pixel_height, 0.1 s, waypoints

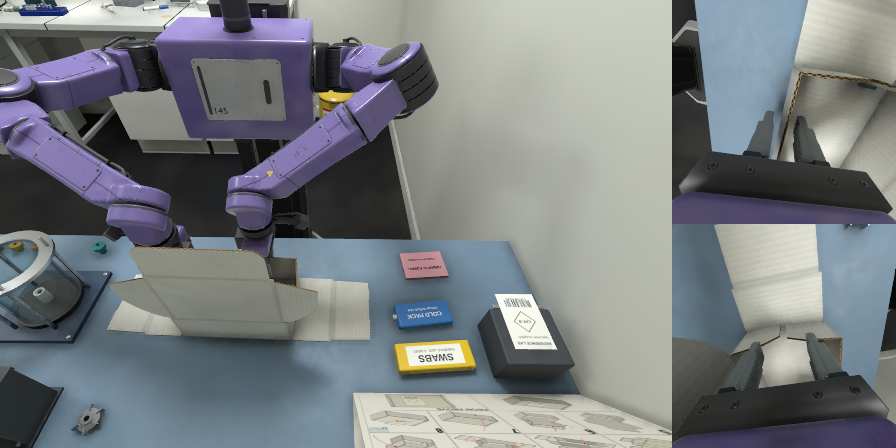R -300 568 361, 0 100 0, 2 0 100, 60. L -148 604 430, 0 100 0, -1 0 -100, 30. Base. Camera 655, 1 73 68, 100 -2 0

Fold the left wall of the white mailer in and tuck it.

R184283081500498500499 L275250113500499500500 B500500500
